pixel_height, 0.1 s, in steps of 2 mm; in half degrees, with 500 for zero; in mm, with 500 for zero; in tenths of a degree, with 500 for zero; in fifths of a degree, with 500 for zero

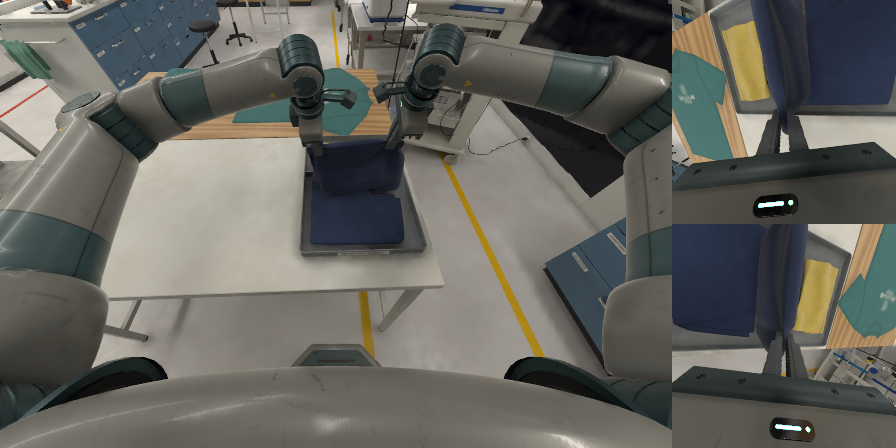R 154 384 552, -7 91 40, -5 -41 91, 7. L -51 394 540, 3 91 40, 5 40 -91, 12. Base. Head 0 54. Camera 1415, 0 82 58, 100 0 0

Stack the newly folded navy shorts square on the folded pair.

R389143514501500500497 L317149509501500501494 B500500500
